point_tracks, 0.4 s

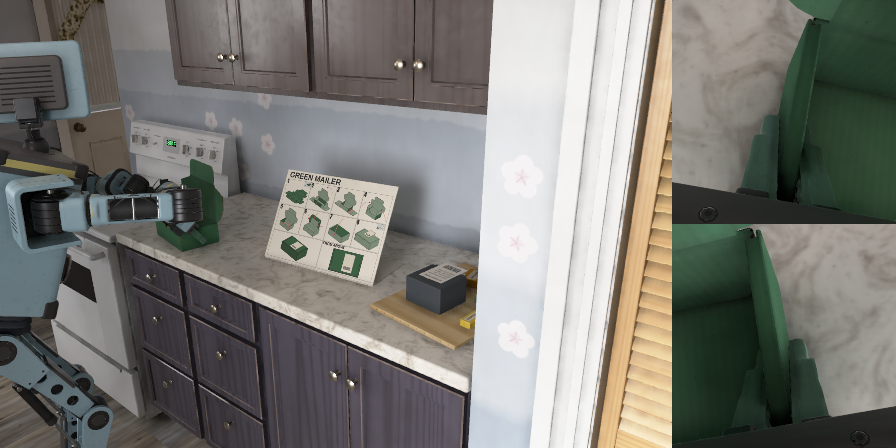R -469 54 2034, 50 61 62, 62 25 -74, 10. L -598 -8 2194, 52 59 62, 62 24 -75, 9. Base. Camera 765, -3 -94 -35
0: (177.5, 217.3, 1.960)
1: (198.5, 237.4, 2.045)
2: (202.3, 239.7, 2.023)
10: (153.0, 201.3, 2.120)
11: (177.4, 221.8, 2.183)
12: (174.2, 219.9, 2.205)
base: (0.000, 0.000, 0.000)

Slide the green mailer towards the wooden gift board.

0: (178.5, 222.9, 1.965)
1: (200.4, 242.1, 2.050)
2: (203.9, 244.2, 2.029)
10: (154.5, 207.3, 2.131)
11: (178.5, 227.3, 2.196)
12: (175.6, 225.6, 2.215)
